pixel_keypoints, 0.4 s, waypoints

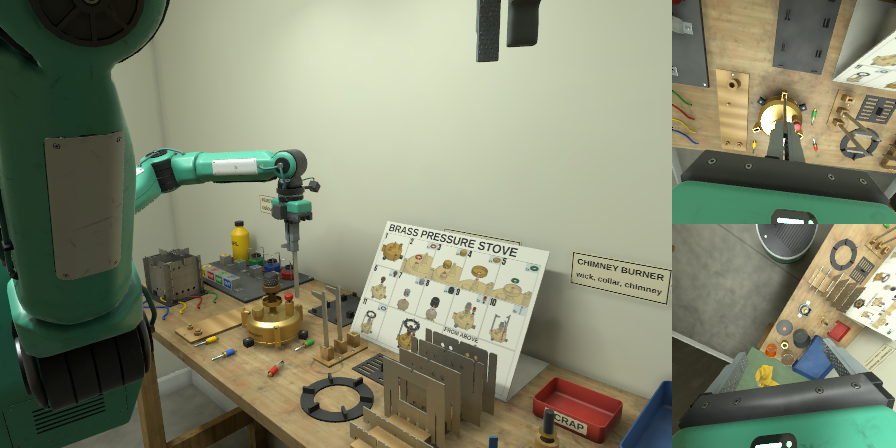R 144 -158 405, 4 97 23, 10 -24 97, 110. L -110 57 1193, 2 98 21, 66 15 -73, 4. Base. Camera 548, -4 -97 -23

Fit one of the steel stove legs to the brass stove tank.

R673081498 L454468502458538505454537500 B500500500
